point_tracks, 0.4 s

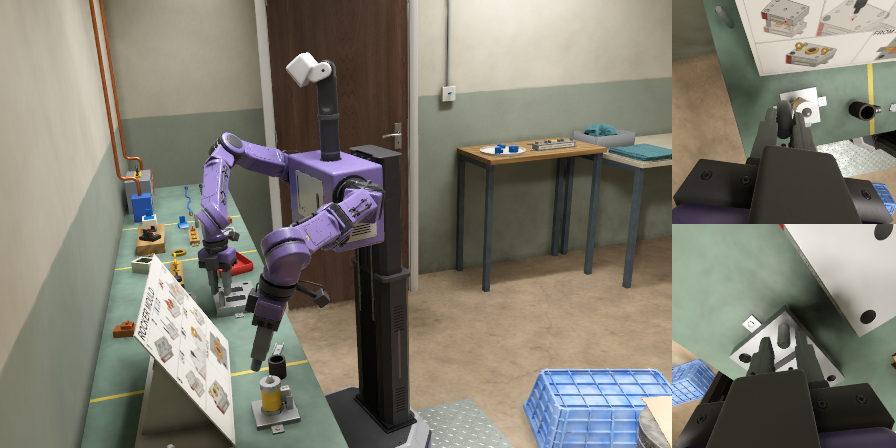R -323 185 1685, 5 95 31, -97 -3 25, 28. L -144 239 1142, -26 91 33, 9 -32 94, 19. Base. Camera 755, -4 -95 -31
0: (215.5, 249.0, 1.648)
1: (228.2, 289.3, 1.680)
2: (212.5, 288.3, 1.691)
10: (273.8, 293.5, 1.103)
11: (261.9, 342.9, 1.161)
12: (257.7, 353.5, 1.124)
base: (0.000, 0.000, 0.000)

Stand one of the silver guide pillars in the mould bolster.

0: (210.9, 229.2, 1.712)
1: (224.5, 268.4, 1.743)
2: (207.0, 267.5, 1.757)
10: (274.1, 293.0, 1.103)
11: (261.1, 345.0, 1.152)
12: (259.0, 350.3, 1.133)
